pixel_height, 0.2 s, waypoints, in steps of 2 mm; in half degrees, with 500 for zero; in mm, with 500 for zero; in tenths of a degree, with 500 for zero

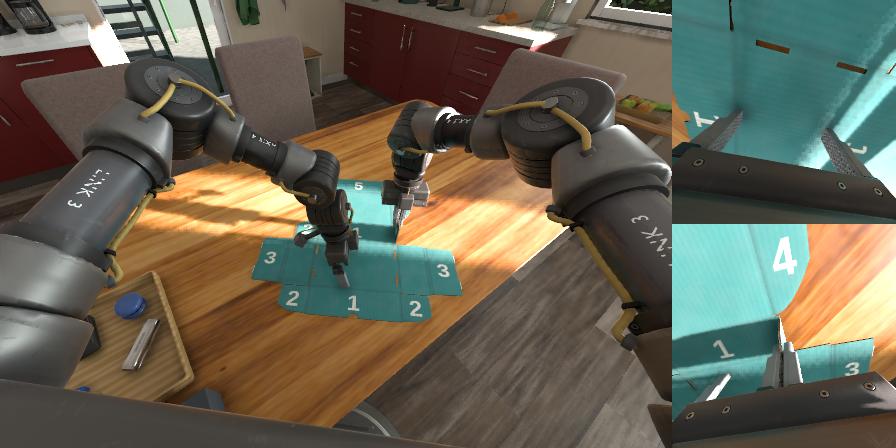R 174 526 476, -1 99 -10, 100 0 -9, 2. L 27 567 364, 21 98 -2, 9 0 100, 110. Base. Camera 1344, 0 75 66, 100 0 0

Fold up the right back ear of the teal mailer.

R398224411516499499498 L345265382500499500501 B499500500
